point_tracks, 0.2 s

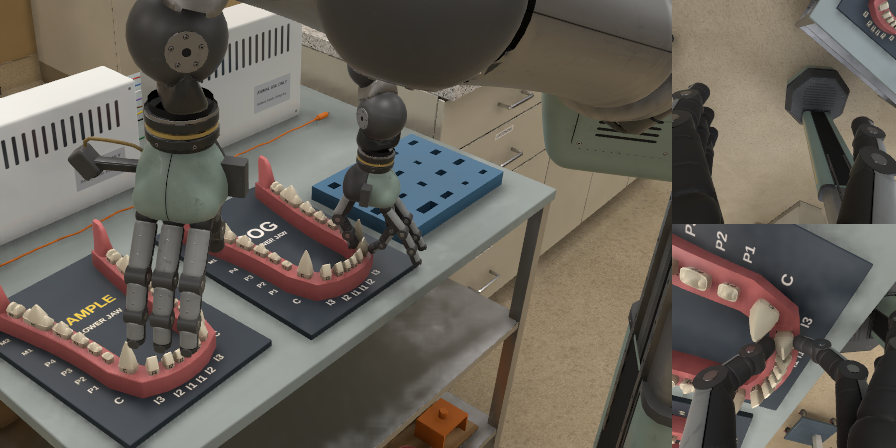R 46 30 1469, -10 84 53, 96 22 -16, 15, tips 0 -17 145, 23 94 136, 0 16 147, -23 93 136. L -131 53 795, -5 84 54, 18 -52 83, 126, tips 0 76 145, 23 -74 147, 0 -74 147, -23 -74 147. Base. Camera 882, 5 -84 -54
0: (371.5, 178.5, 1.406)
1: (352.3, 238.9, 1.472)
2: (372.8, 243.5, 1.466)
3: (0.000, -0.017, 0.145)
4: (0.023, 0.094, 0.136)
5: (0.000, 0.016, 0.147)
6: (-0.023, 0.093, 0.136)
10: (183.2, 164.8, 0.731)
11: (213.1, 237.9, 0.856)
12: (161.3, 332.2, 0.735)
13: (0.000, 0.076, 0.145)
14: (0.023, -0.074, 0.147)
15: (0.000, -0.074, 0.147)
16: (-0.023, -0.074, 0.147)
base: (0.000, 0.000, 0.000)

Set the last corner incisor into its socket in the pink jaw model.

0: (371.4, 180.9, 1.409)
1: (356.4, 242.0, 1.474)
2: (368.4, 244.7, 1.470)
3: (0.000, -0.014, 0.144)
5: (0.000, 0.011, 0.145)
10: (183.6, 164.6, 0.731)
11: (213.2, 237.9, 0.856)
12: (161.5, 332.1, 0.734)
